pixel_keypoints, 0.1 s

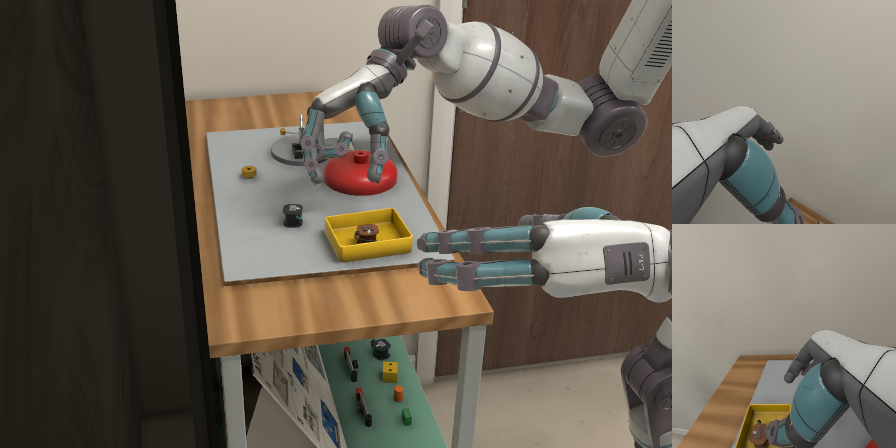R 13 -77 1269, 4 98 -17, -100 3 -8, 40, tips 21 16 153, 21 100 154, 9 54 92. L 147 14 849, -63 -7 77, 77 -17 61, 119, tips 21 13 152, 30 -130 154, 6 -130 154. Base. Camera 684, 0 -86 -51

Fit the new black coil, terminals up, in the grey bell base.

R486294537508404529466403531t500500500i500501500m500500500 L754537500
